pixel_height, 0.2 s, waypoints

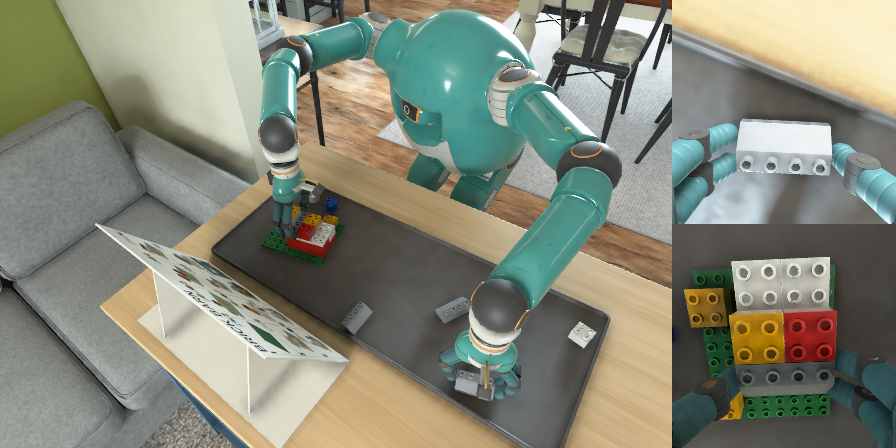R -147 701 684, 0 100 -1, -41 -1 -91, 57, tips 0 -36 144, 12 38 146, -12 38 146. L 180 750 322, 1 100 0, -95 1 31, 64, tips 0 41 146, 12 -40 147, -12 -39 147. Base. Camera 775, -6 72 69, 100 8 0

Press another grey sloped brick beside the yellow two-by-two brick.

R297225056501500500485t500535489i500471493m500471493 L474380024500500500493t500497500i500505500m500504500 B500500500
